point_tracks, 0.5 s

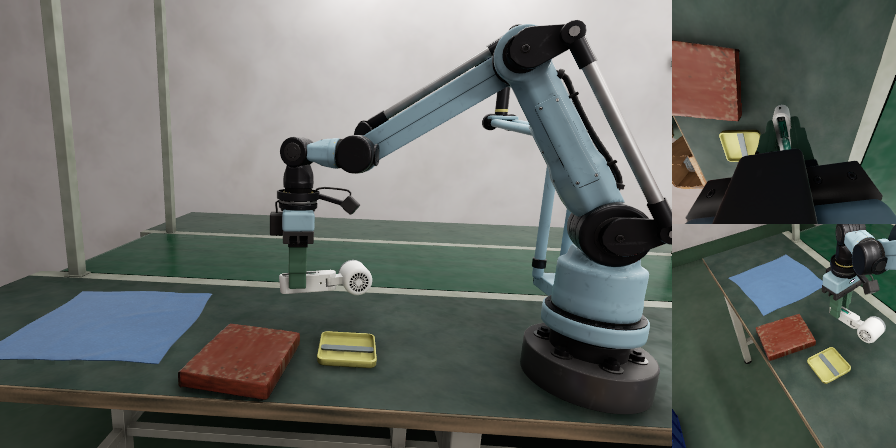R -67 94 674, -3 98 20, -11 -20 97, 20. Camera 306, 3 -98 -19
0: (297.1, 208.6, 0.650)
1: (296.5, 281.4, 0.654)
2: (296.1, 273.6, 0.693)

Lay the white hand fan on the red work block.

0: (251.5, 216.5, 0.552)
1: (254.1, 299.2, 0.567)
2: (250.5, 294.4, 0.584)
